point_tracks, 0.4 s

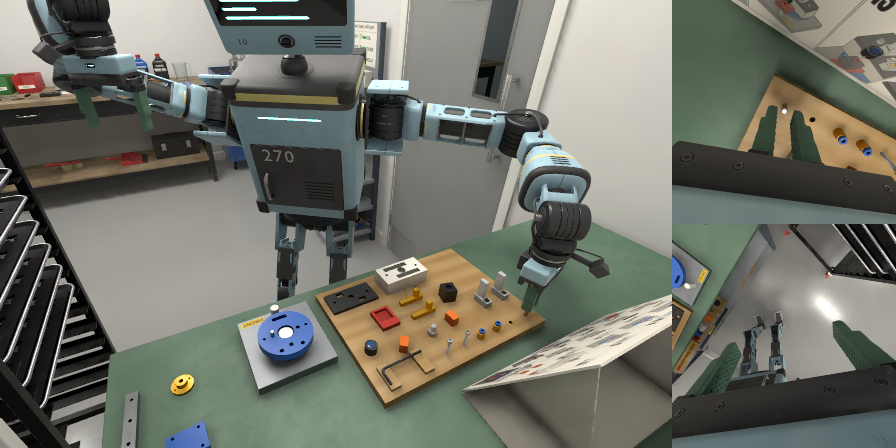R -427 -201 691, 0 85 53, -98 -10 17, 110. L 421 170 757, 1 85 53, -75 36 -56, 17. Base. Camera 603, 0 -85 -53
0: (96.8, 54.6, 0.628)
1: (148.2, 123.2, 0.681)
2: (90.4, 120.0, 0.702)
10: (546.4, 257.5, 0.694)
11: (525.4, 305.9, 0.747)
12: (532.9, 297.6, 0.768)
base: (0.000, 0.000, 0.000)

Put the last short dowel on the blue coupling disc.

0: (97.0, 54.5, 0.628)
1: (148.3, 123.1, 0.681)
2: (90.5, 119.9, 0.702)
10: (544.1, 262.7, 0.701)
11: (523.5, 310.4, 0.754)
12: (531.0, 302.0, 0.775)
